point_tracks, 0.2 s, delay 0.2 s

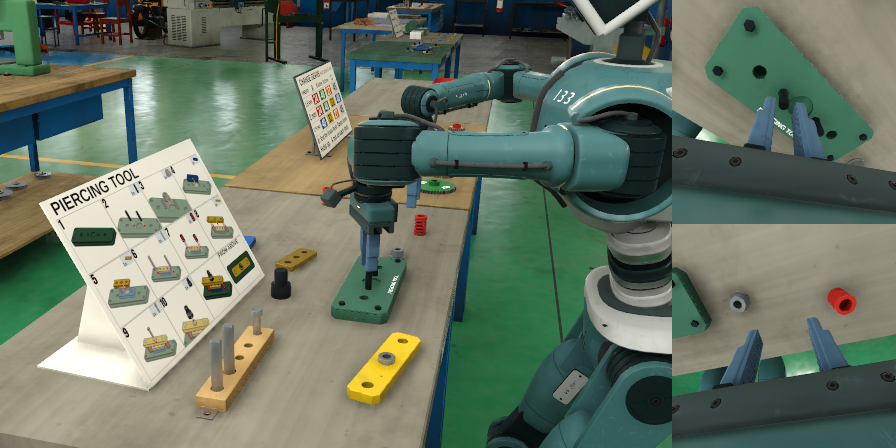R 167 -56 1528, -2 94 34, 24 -32 92, 50. L 60 68 1283, -3 94 34, -28 -34 90, 20. Base. Camera 574, 3 -94 -34
0: (415.9, 142.6, 1.487)
1: (410.2, 201.8, 1.495)
2: (414.8, 192.4, 1.560)
10: (370.9, 197.4, 1.242)
11: (364.3, 256.3, 1.301)
12: (371.4, 264.6, 1.265)
base: (0.000, 0.000, 0.000)

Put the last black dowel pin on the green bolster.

0: (415.9, 142.6, 1.487)
1: (410.2, 201.9, 1.495)
2: (414.8, 192.4, 1.560)
10: (370.9, 197.3, 1.242)
11: (365.9, 258.2, 1.292)
12: (369.7, 262.6, 1.274)
